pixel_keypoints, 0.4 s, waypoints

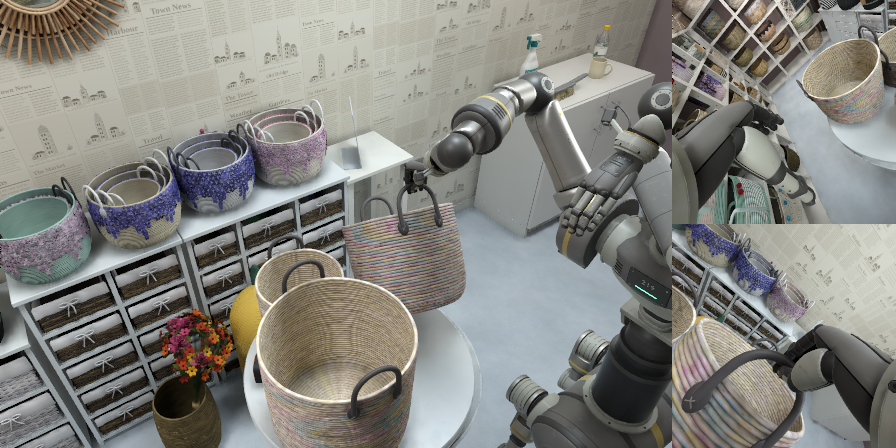R 186 -80 1245, -2 72 69, -46 -62 64, 0, tips 12 44 100, 17 45 105, 4 43 103, -10 39 101, -23 43 91. L 429 -16 878, 3 79 61, 84 -36 41, 81, tips 13 10 103, 18 -89 104, 3 -89 105, -11 -90 102, -24 -88 86. Camera 1935, -3 -79 -61

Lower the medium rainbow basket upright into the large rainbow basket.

R583390501578454501573447501t505521486i498480489m500495497r500499499l501500500 L770393500
